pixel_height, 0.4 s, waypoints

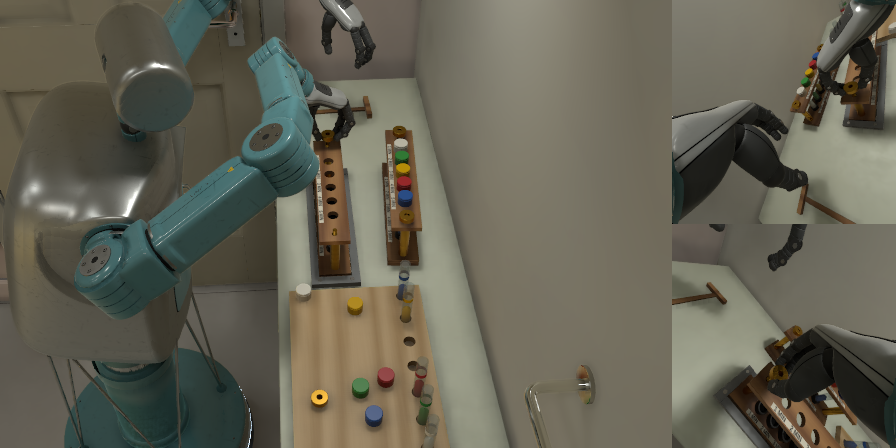R -13 927 1158, 0 100 0, 96 0 28, 21, tips 15 29 124, 21 65 125, 3 64 125. L 21 853 1327, -1 100 0, -81 -1 58, 64, tips 15 -7 124, 21 -86 125, 4 -86 125. Base. Camera 1066, 0 72 70, 100 0 0

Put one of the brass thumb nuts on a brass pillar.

R326138126500500501485t500505499i500496499m500498500 L343054212500500500501t500500500i500500500m500500500 B500500500
